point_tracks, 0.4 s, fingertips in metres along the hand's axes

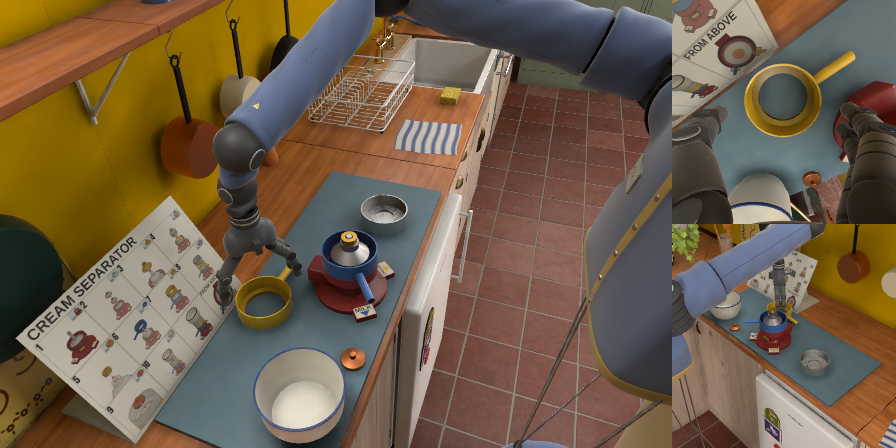R -171 128 1101, 6 76 65, 86 -38 35, 149, tips 0 -86 176, 15 85 178, -15 85 178. Base. Camera 1819, -5 -77 -64
0: (249.9, 240.8, 1.023)
1: (224.3, 295.9, 1.071)
2: (292.5, 264.7, 1.131)
3 thumb: (0.000, -0.086, 0.176)
4 index: (0.015, 0.085, 0.178)
5 middle: (-0.015, 0.085, 0.178)
base: (0.000, 0.000, 0.000)

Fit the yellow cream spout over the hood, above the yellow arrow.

0: (252.2, 246.2, 1.035)
1: (225.6, 300.3, 1.082)
2: (293.4, 270.1, 1.144)
3 thumb: (0.000, -0.087, 0.176)
4 index: (0.015, 0.084, 0.178)
5 middle: (-0.015, 0.084, 0.178)
